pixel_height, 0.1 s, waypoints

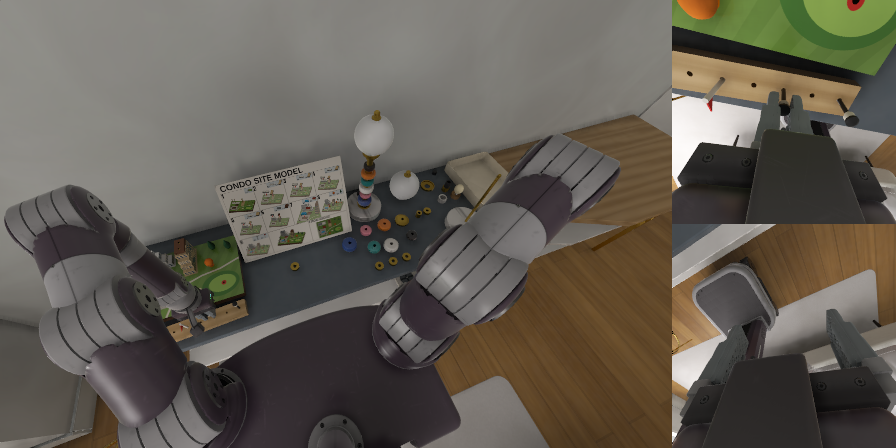R 299 729 246, 0 100 1, 100 -1 9, 94. L -388 802 208, 0 100 0, 93 0 37, 13. Base. Camera 868, 0 83 56, 100 0 0

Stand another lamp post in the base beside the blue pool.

R438292140499500500500 L206312074500500500487 B500501500
